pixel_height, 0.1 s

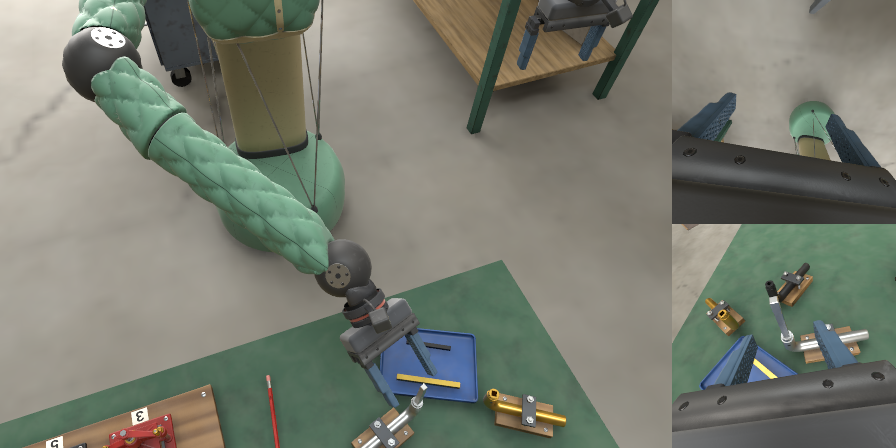R 114 808 262, 51 55 -66, -79 -1 -61, 70. L 392 602 785, 0 100 0, -98 0 -21, 110. Camera 917, 0 82 57, 100 0 0

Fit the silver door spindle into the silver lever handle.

R397357142500501499521 L553055315500500500500
